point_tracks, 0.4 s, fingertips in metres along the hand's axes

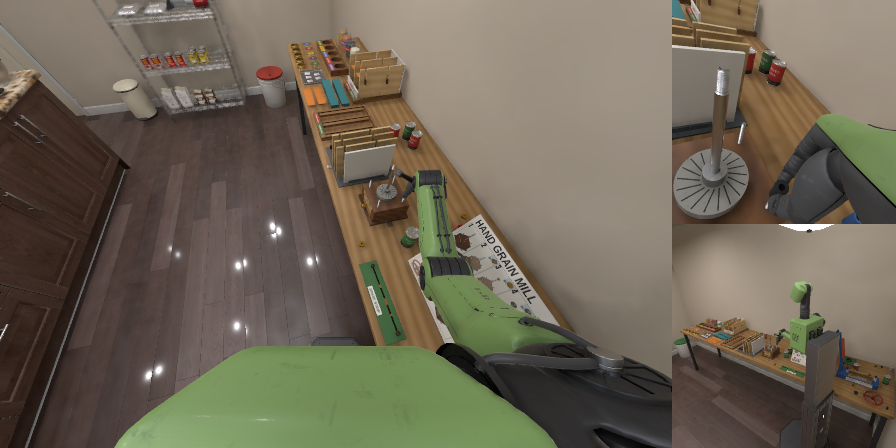R 269 -116 855, -20 43 88, 57 -68 46, 3, tips 16 34 124, 16 60 125, 7 45 65, -10 43 58. Base. Head 0 58. Camera 804, 0 -53 -85
0: (422.7, 172.9, 0.749)
1: (404.2, 194.4, 0.849)
2: (406.8, 190.6, 0.860)
3 thumb: (0.016, 0.034, 0.124)
4 index: (0.016, 0.060, 0.125)
5 middle: (0.007, 0.045, 0.065)
6 ring: (-0.010, 0.043, 0.058)
base: (0.000, 0.000, 0.000)
head: (0.000, 1.011)

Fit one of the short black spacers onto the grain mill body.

0: (419.1, 180.2, 0.779)
1: (401.8, 199.9, 0.880)
2: (403.9, 196.7, 0.889)
3 thumb: (0.016, 0.041, 0.122)
4 index: (0.017, 0.050, 0.122)
6 ring: (-0.010, 0.043, 0.057)
